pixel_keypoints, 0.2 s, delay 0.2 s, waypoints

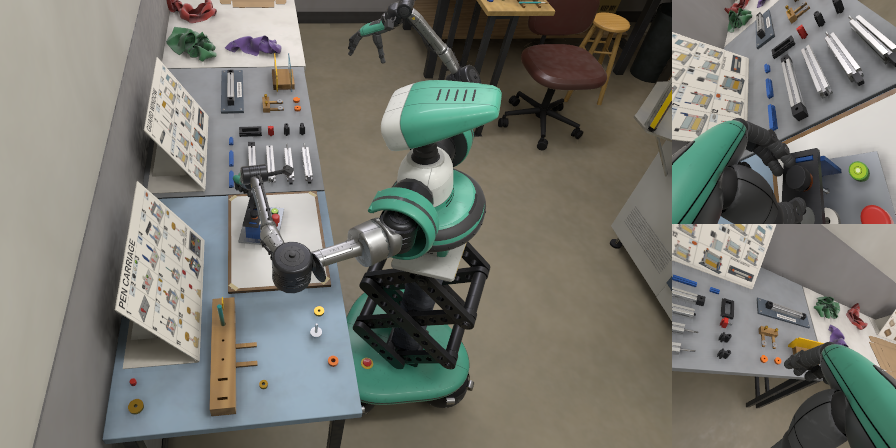R 106 -578 1851, -6 68 73, -92 -32 22, 96, tips 15 -12 123, 21 106 124, 4 106 125, -13 107 122, -28 104 102. L -256 -82 1678, -7 67 74, 33 71 -62, 32, tips 16 -23 124, 24 -70 125, 6 -69 125, -10 -40 61, -22 -40 55. Base. Camera 1286, 6 -68 -73

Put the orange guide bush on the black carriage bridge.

R533199499545255500514242500 L416407488420461487415441491t499499500i500500500m501500500r500500504l500500504 B500500500
